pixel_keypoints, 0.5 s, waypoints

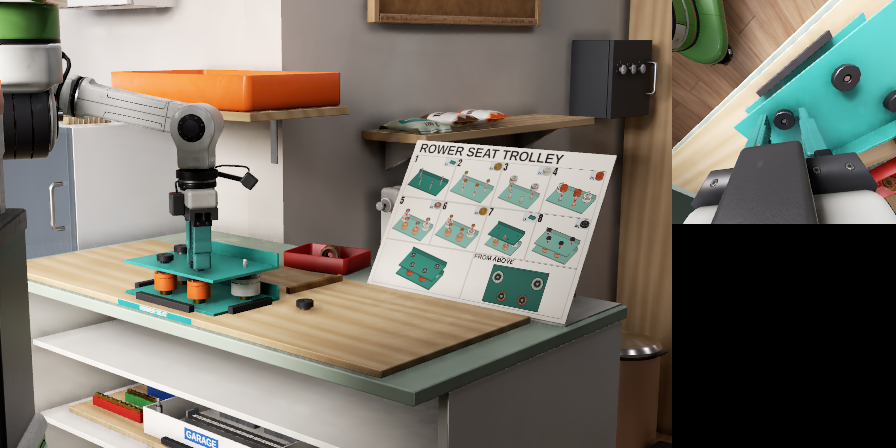R -231 59 1722, 0 99 17, -33 -16 93, 42. Base. Camera 449, 0 -98 -17

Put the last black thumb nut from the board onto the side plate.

R383423494399531502369525486 B500500500
